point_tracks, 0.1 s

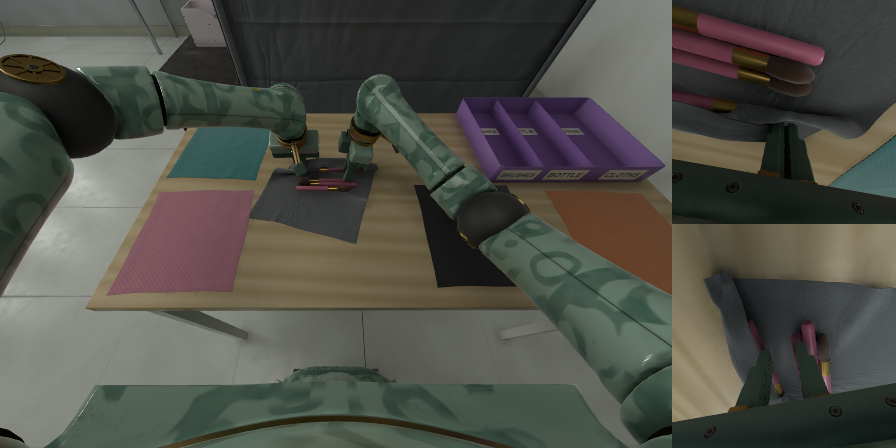R 31 -139 606, -22 45 87, 0 89 -46, 26. L -96 -167 630, 0 22 98, -100 1 0, 3. Base. Head 0 57. Camera 464, 0 -54 -84
0: (361.4, 135.5, 0.502)
1: (346.6, 164.0, 0.616)
2: (347.0, 177.6, 0.595)
10: (292.4, 137.2, 0.513)
11: (296.3, 162.7, 0.630)
12: (304.5, 162.7, 0.630)
base: (0.000, 0.000, 0.000)
head: (-0.002, 0.999)

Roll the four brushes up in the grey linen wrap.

0: (360.7, 132.9, 0.508)
1: (346.1, 161.5, 0.622)
2: (346.5, 174.9, 0.601)
10: (292.4, 137.3, 0.513)
11: (296.2, 162.7, 0.630)
12: (304.6, 162.7, 0.630)
head: (-0.005, 0.998)
